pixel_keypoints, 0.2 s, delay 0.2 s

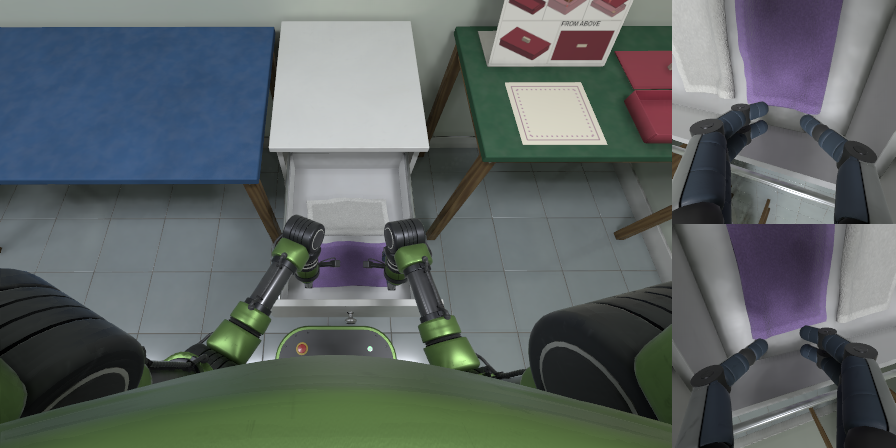R 155 129 936, 0 15 99, 1 -99 15, 35, tips 0 -27 145, 12 25 147, -12 25 147. L -74 124 938, 0 14 99, -2 99 -14, 35, tips 0 27 146, 12 -25 146, -12 -25 146. Base. Head 0 66. Camera 1610, 0 -40 -91

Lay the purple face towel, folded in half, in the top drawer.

R558561505550576504550548504t500500500i500500500m500500500 L470559505t500500500i500500500m500500500 B500500500 E499500
